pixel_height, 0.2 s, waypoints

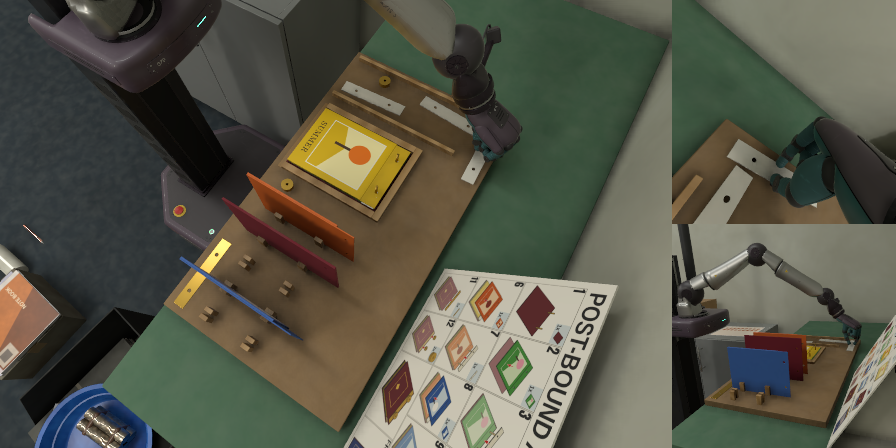R 272 665 396, 0 100 0, 85 0 -52, 2, tips 16 34 124, 17 58 125, 7 44 65, -10 41 58, -21 40 53. Base. Camera 702, -4 94 34, 100 4 0

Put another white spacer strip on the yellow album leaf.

R489140067500500499498t500505498i501493498m500501498r500500500l500500500 B500500500
